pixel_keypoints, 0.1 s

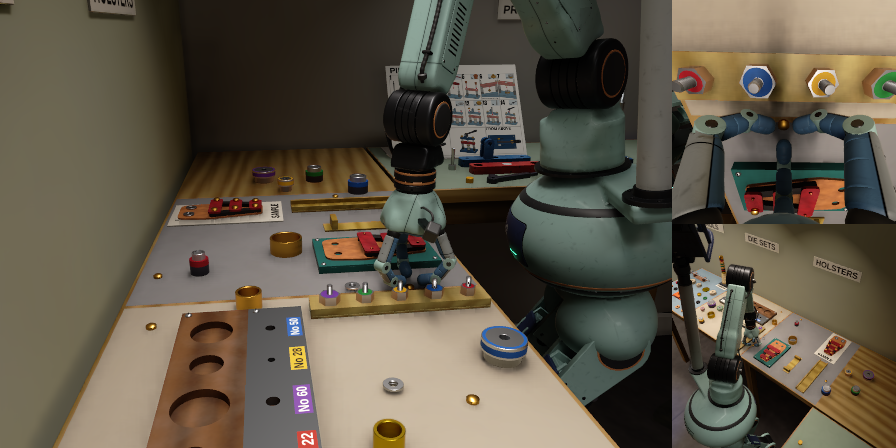R 113 90 850, 0 94 33, -93 -12 34, 23, tips 0 -19 132, 17 10 132, -17 10 132. Base. Camera 379, 0 -94 -33

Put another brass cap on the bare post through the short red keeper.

R576484504584597505560590503t500503499i496498498m503498498 B500500500
